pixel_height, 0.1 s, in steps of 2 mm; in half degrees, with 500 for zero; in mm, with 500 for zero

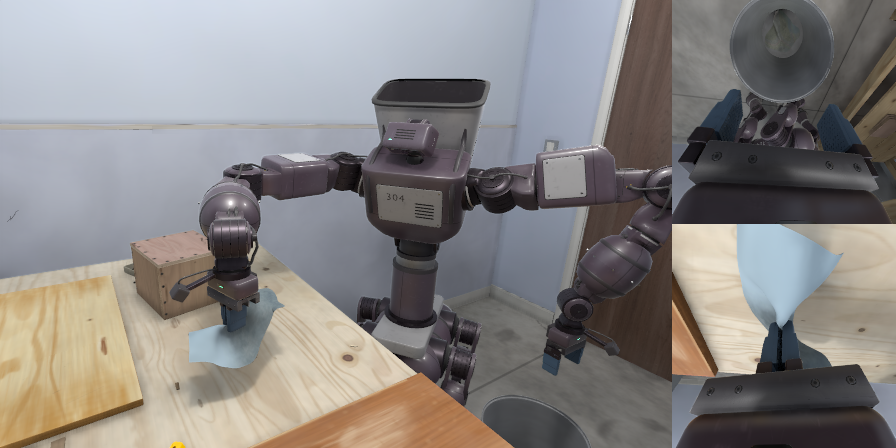R -188 413 682, 0 100 0, -78 0 63, 3. L 633 649 910, 0 100 -1, -87 -1 -50, 94. Camera 1349, 1 29 96, 100 -3 0

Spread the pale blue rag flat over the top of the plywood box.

R222299485500512500502 L561361350500500500500
